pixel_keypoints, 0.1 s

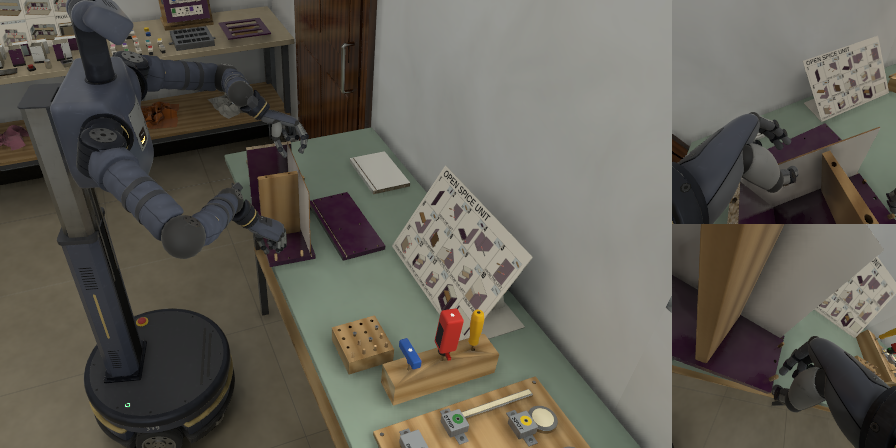R -184 75 1767, -1 78 62, 99 -8 11, 8, tips 15 30 124, 15 63 125, 6 44 75, -10 40 66, -21 39 59. L -128 -216 1803, 22 94 27, -95 27 -16, 34, tips 15 -22 124, 24 -71 125, 6 -71 125, -10 -40 66, -22 -40 59. Base. Camera 2086, 1 -78 -63

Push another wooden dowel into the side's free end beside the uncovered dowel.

R431492502427541502440540502t500500500i500500500m500500500r500500500l500500500 L446330500448392500464387500t500500500i500500500m500500500r500500500l501500500
